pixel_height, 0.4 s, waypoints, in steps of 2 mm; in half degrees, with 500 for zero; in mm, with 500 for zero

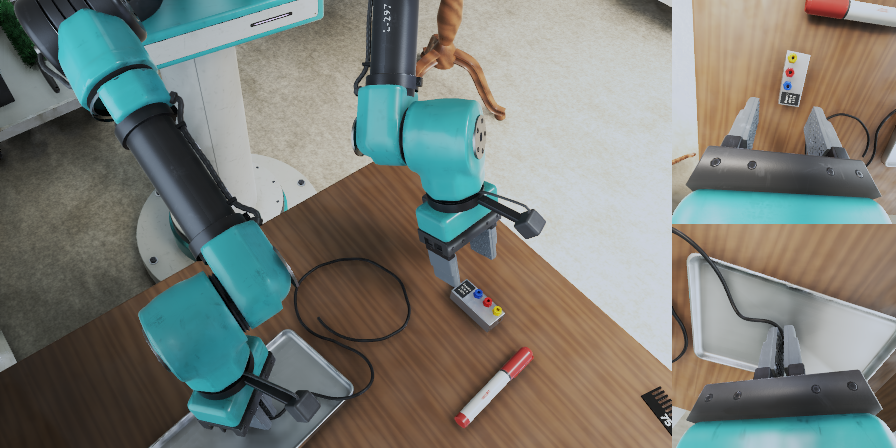R -94 755 298, 25 97 -8, -30 0 -95, 5. L 169 718 492, 22 94 -26, -77 1 -63, 57. Camera 1562, 0 79 61, 100 0 0

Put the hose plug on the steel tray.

R256414400500500500495 L480217450500500500503
